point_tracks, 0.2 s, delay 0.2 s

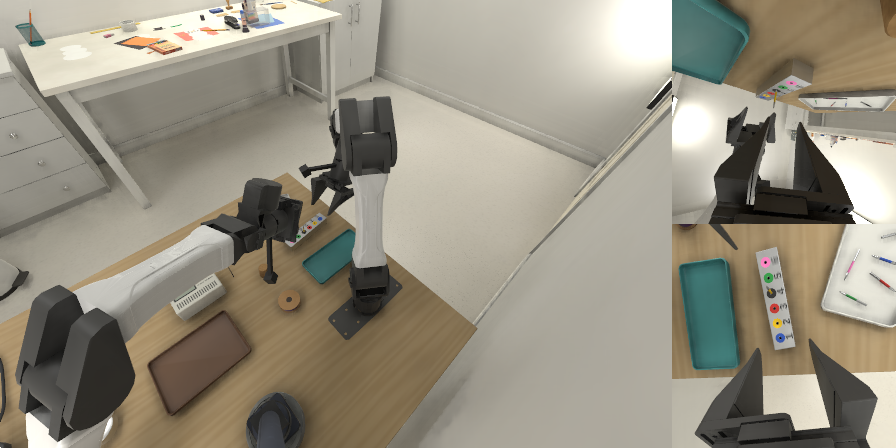R -42 -50 803, -27 83 49, -75 -50 44, 62. L -120 14 719, 24 -20 95, -95 -25 19, 36. Camera 1441, 0 -64 -77
0: (331.1, 167.3, 0.744)
1: (330.9, 212.5, 0.784)
2: (310.5, 199.1, 0.821)
10: (266.7, 240.6, 0.605)
11: (278.9, 225.8, 0.724)
12: (298.7, 231.3, 0.714)

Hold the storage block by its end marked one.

0: (331.2, 169.0, 0.746)
1: (329.4, 213.0, 0.789)
2: (312.0, 201.6, 0.820)
10: (267.1, 240.3, 0.607)
11: (281.2, 225.8, 0.725)
12: (297.0, 230.2, 0.716)
